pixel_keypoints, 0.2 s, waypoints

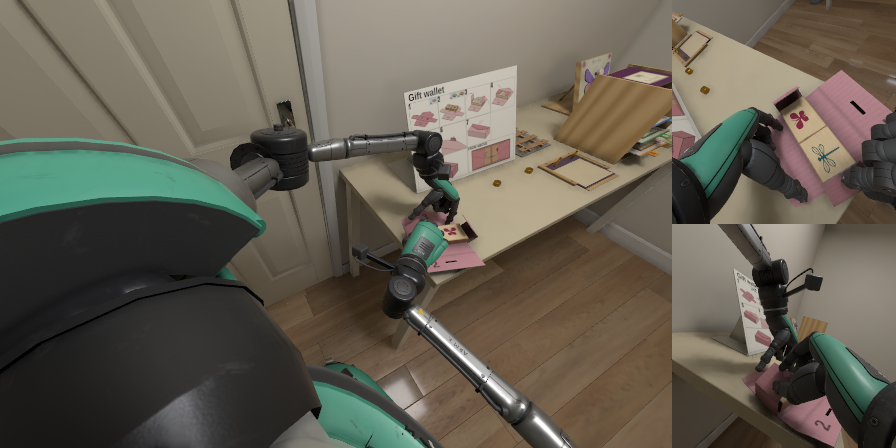R 200 17 562, 23 -11 97, 56 -80 -22, 6, tips 15 31 125, 16 62 125, 6 44 75, -9 40 66, -22 39 60. L 272 -14 634, -17 79 59, -98 -11 -13, 68, tips 15 13 123, 16 -97 126, 7 -43 75, -10 -40 66, -21 -39 60. Base. Head 45 45. Camera 515, -7 -65 -75

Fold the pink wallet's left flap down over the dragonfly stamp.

R591525506579515504586503502t500500500i500500500m500500500r500500500l500500500 L614436506581490505605496505t500500500i499502500m500500500r500501500l501500500 B500500500 E499500
